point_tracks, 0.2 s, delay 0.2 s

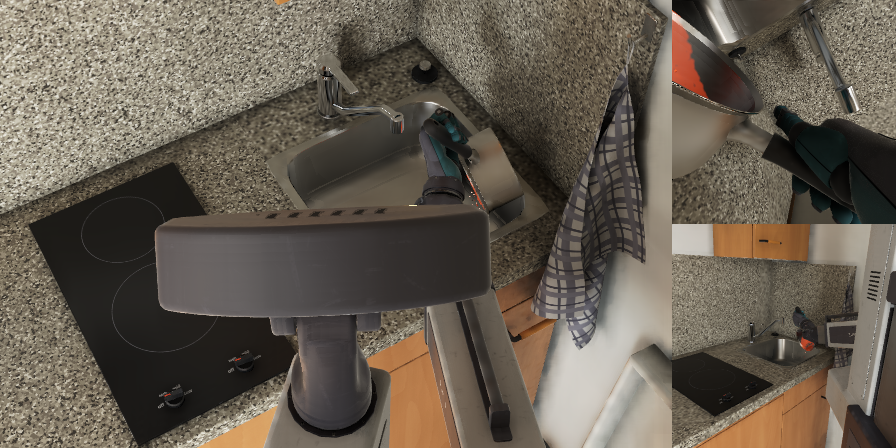R 221 -175 1624, 66 -75 8, -64 -50 58, 0, tips 64 97 79, 21 35 73, 5 31 67, -11 28 62, -27 34 65. Camera 1541, -3 -61 -79
0: (424.4, 169.5, 1.615)
1: (477.5, 116.3, 1.618)
2: (468.5, 110.9, 1.630)
3: (0.064, 0.097, 0.079)
4: (0.021, 0.035, 0.073)
5: (0.005, 0.031, 0.067)
6: (-0.011, 0.028, 0.062)
7: (-0.027, 0.034, 0.065)

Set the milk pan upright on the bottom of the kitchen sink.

0: (423.9, 170.9, 1.614)
1: (476.7, 116.9, 1.615)
2: (467.7, 111.4, 1.627)
3: (0.064, 0.095, 0.080)
4: (0.021, 0.035, 0.068)
5: (0.005, 0.032, 0.062)
6: (-0.011, 0.029, 0.057)
7: (-0.027, 0.034, 0.063)
